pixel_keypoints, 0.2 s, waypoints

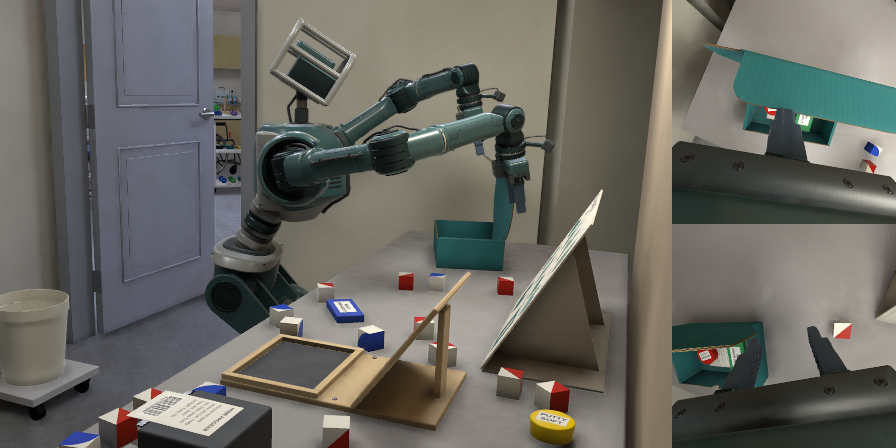R 429 -50 1639, 21 89 39, 5 39 -92, 55. L 398 -203 1910, 23 96 17, -11 19 -98, 0. Base. Camera 1218, 3 -98 -19

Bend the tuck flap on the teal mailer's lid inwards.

R673397500674459500683476500 L631354505640418503639416507 B500500500
